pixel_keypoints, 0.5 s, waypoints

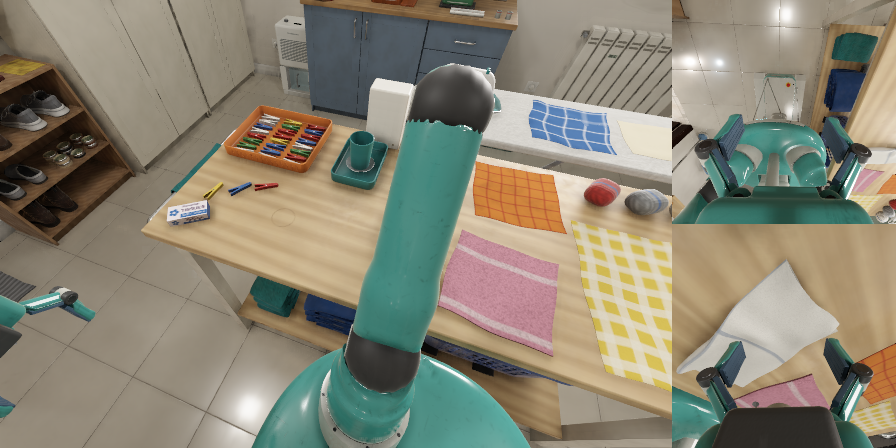R 210 -75 786, 7 63 77, 79 -51 34, 96. L -344 159 347, 0 61 79, 34 -75 57, 96. Camera 641, 0 -61 -79

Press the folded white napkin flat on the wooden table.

R547401434549483410558436450 L122647502
